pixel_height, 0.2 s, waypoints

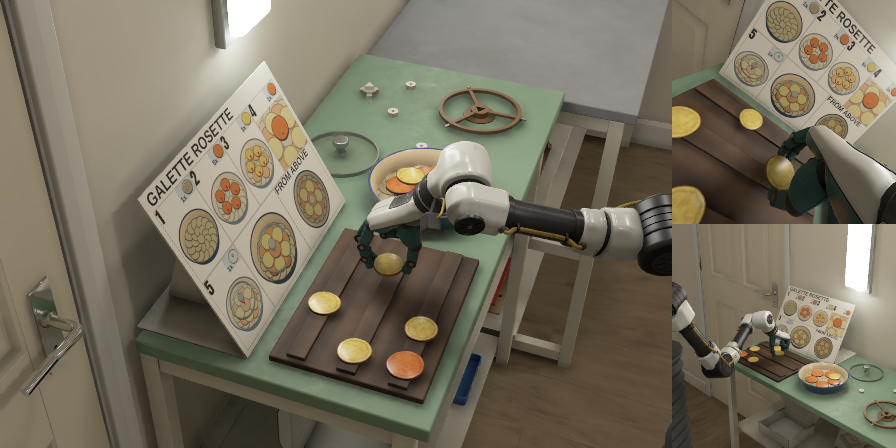R 83 969 1112, 0 100 0, -93 0 37, 44, tips 15 18 124, 24 76 125, 6 76 125, -10 41 57, -21 40 52. Base. Camera 1033, 0 63 78, 100 0 0

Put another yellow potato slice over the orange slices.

R394245076500507500485t501510498i500494500m500495499r499501499l500501499 B500500500
